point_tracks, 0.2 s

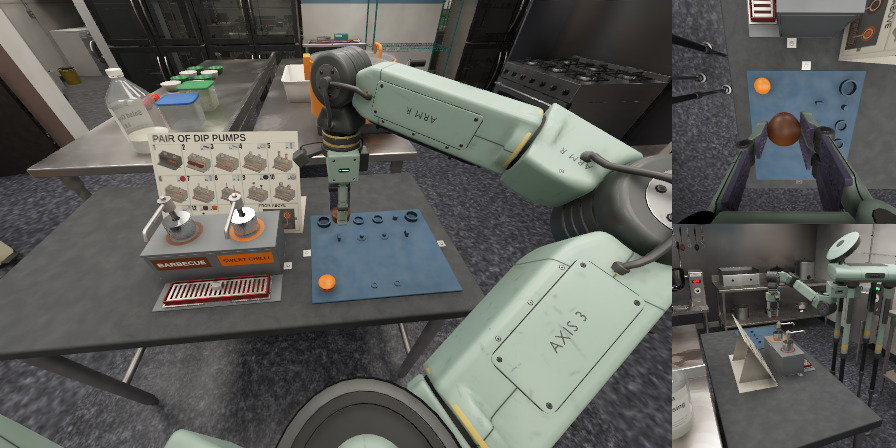R 10 -31 504, 1 73 69, -9 -68 72, 39. Base. Camera 1335, 0 -72 -69
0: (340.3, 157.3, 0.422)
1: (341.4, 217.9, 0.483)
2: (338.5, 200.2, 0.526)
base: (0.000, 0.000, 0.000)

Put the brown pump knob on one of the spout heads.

0: (306.9, 144.4, 0.408)
1: (312.0, 206.9, 0.473)
2: (311.5, 192.2, 0.509)
